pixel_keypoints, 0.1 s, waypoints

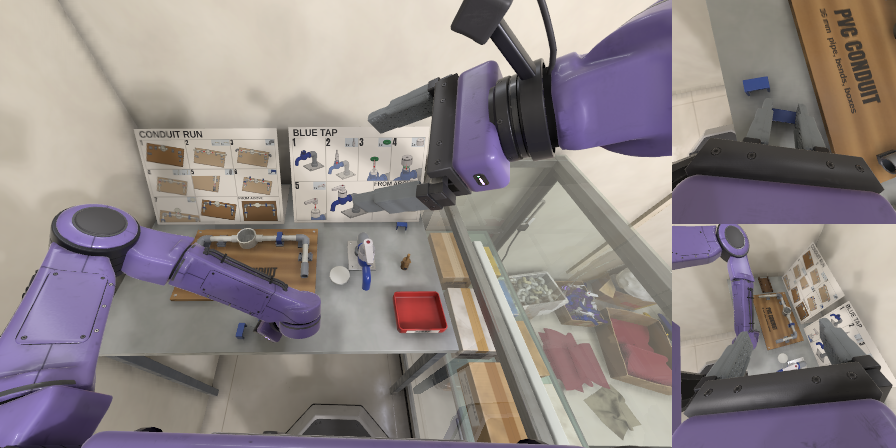R 45 -72 295, -72 7 69, 19 -94 30, 94. L -187 238 664, -57 32 76, 38 -71 59, 32. Base. Camera 677, 0 -64 -77

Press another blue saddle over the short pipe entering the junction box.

L445637498430629495420651505 B500500500
